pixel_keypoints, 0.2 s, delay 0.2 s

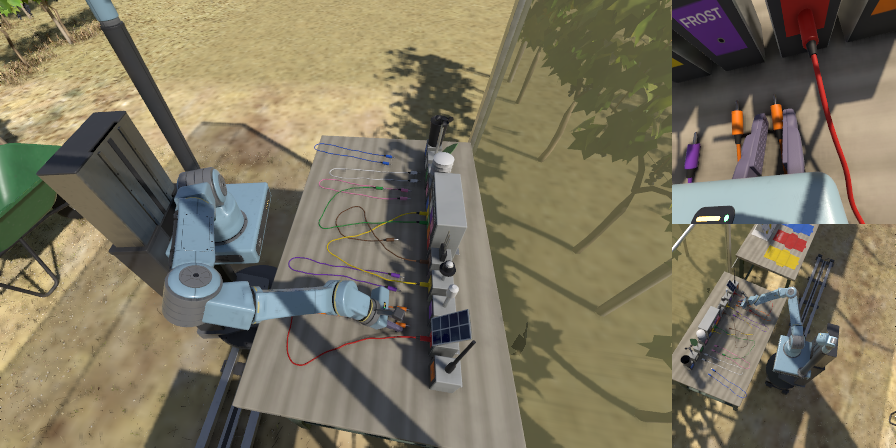R 164 272 797, 79 48 37, -17 76 -62, 18. Camera 812, -6 -63 -77

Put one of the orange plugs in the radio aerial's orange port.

R526625501560645494560656508
